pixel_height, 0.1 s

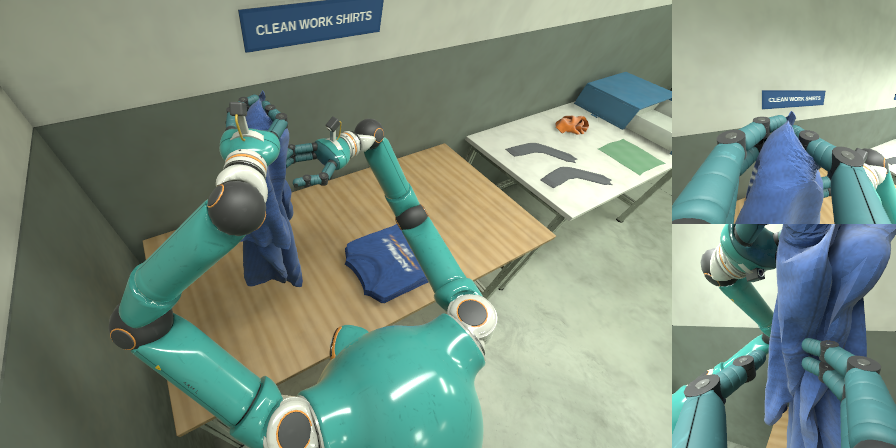R -75 437 501, -74 -1 -67, -67 -1 74, 39, tips 0 -29 145, 12 28 147, -12 28 147. L -124 300 517, -4 -4 100, 100 0 4, 3, tips 0 12 145, 12 -5 147, -12 -10 144. Base. Camera 1099, 3 76 65, 100 -4 0

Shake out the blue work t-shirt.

R290173662500504500501t500500500i500500500m500500500 L258107800500500500497t500473485i500523487m500515493
